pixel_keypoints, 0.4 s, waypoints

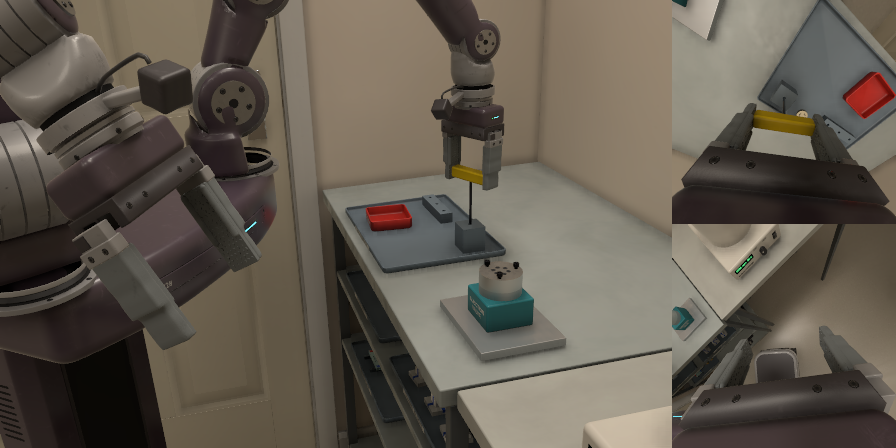R -94 46 489, 53 81 23, -33 45 -83, 94. L 228 -81 1118, 6 93 37, -59 -27 76, 75. Base. Camera 503, -7 -92 -38

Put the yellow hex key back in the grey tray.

R273389500 L634342508615437504651454511 B500500500
